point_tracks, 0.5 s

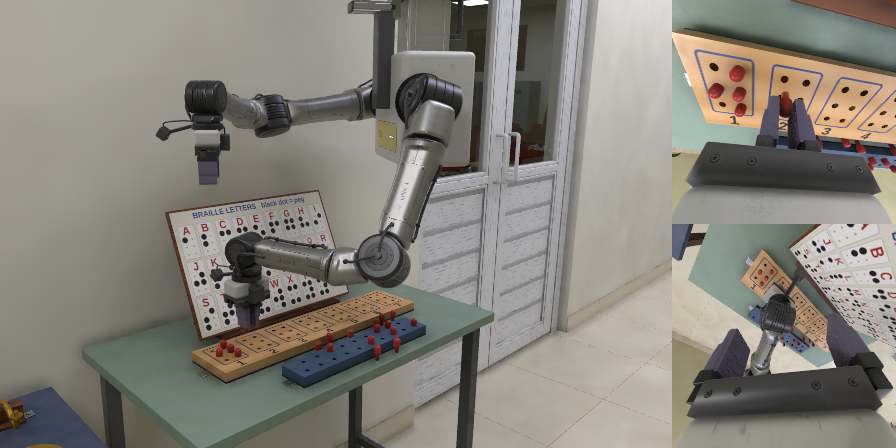R -285 -109 1301, -1 97 22, -15 -22 96, 94. L -207 227 1361, 0 98 22, 72 -15 67, 14. Base. Camera 581, 1 -98 -22
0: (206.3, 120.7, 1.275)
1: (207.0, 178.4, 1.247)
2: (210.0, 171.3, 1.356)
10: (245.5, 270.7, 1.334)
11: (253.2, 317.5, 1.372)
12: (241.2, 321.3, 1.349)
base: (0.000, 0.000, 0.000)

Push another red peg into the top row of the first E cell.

0: (206.4, 120.8, 1.275)
1: (207.1, 178.4, 1.247)
2: (210.1, 171.3, 1.356)
10: (243.2, 277.7, 1.342)
11: (248.4, 324.8, 1.375)
12: (241.3, 327.1, 1.362)
